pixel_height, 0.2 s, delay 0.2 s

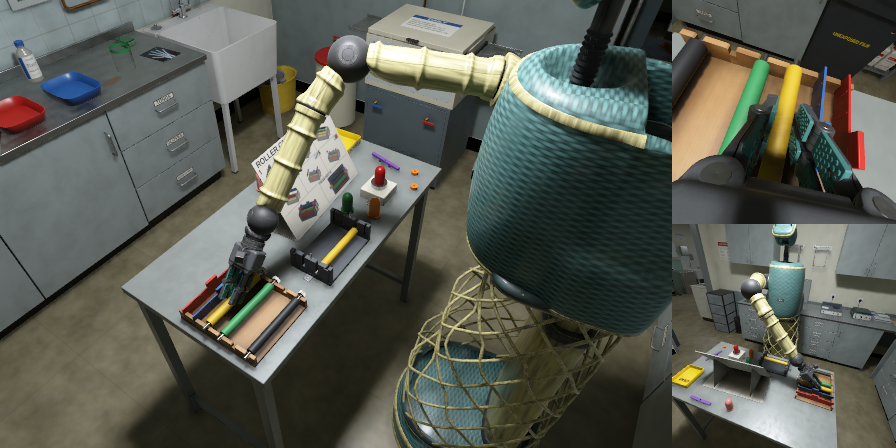R -289 1042 790, -39 72 -58, -83 0 55, 24. Base. Camera 1105, 0 70 72, 100 0 0

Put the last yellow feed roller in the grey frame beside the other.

R231290080500500500476 B500500500
